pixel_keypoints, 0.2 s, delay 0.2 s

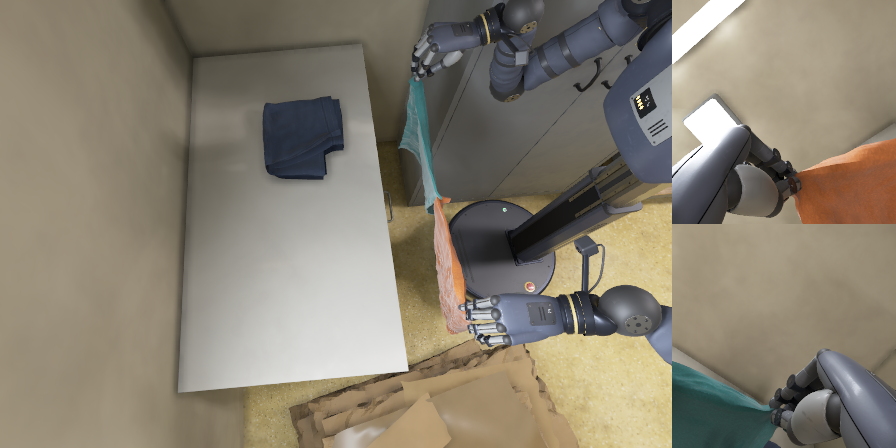R 186 -331 835, -47 39 79, -87 -7 -49, 0, tips 14 38 124, 22 50 126, 3 48 125, -13 47 122, -28 49 109. L 238 154 662, -49 28 83, 87 11 48, 0, tips 23 -44 123, 23 -56 127, 6 -42 121, -12 -47 122, -28 -49 109. Base. Camera 2025, -2 -33 -94

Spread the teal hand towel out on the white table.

R620213500586279502577274498t507542475i496474487m502488493r500501500l500501500 L695620500t499464477i496532484m499503498r500500500l500499500 B496500502
